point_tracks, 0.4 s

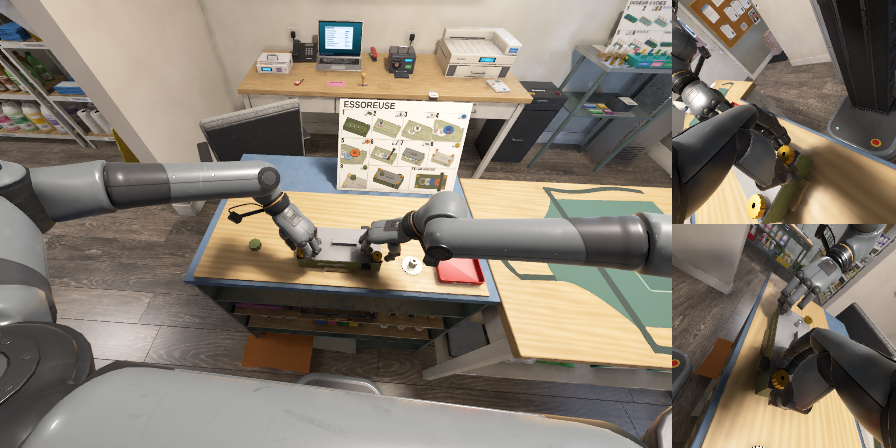R 112 81 638, 1 60 80, -94 -27 21, 33, tips 17 22 124, 26 72 125, 6 71 124, -13 40 67. L -96 71 647, 1 60 80, -85 -42 32, 33, tips 17 -22 123, 26 -71 125, 6 -72 125, -13 -40 67. Base. Head 6 53. Camera 644, 0 -60 -80
0: (384.3, 226.9, 0.543)
1: (387.1, 256.7, 0.633)
2: (367.5, 250.7, 0.644)
3: (0.017, 0.022, 0.124)
4: (0.026, 0.072, 0.125)
5: (0.006, 0.071, 0.124)
6: (-0.013, 0.040, 0.067)
10: (292.8, 222.9, 0.551)
11: (291.7, 245.1, 0.656)
12: (307.4, 254.1, 0.639)
13: (0.017, -0.022, 0.123)
14: (0.026, -0.071, 0.125)
15: (0.006, -0.072, 0.125)
16: (-0.013, -0.040, 0.067)
base: (0.000, 0.000, 0.000)
head: (0.105, 0.927)

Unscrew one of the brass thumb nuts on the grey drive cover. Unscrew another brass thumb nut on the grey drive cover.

0: (383.8, 227.8, 0.541)
1: (383.1, 261.9, 0.624)
2: (370.3, 247.2, 0.651)
3: (0.017, 0.023, 0.124)
10: (293.7, 221.9, 0.552)
11: (297.4, 241.3, 0.663)
12: (302.7, 257.2, 0.632)
16: (-0.013, -0.041, 0.066)
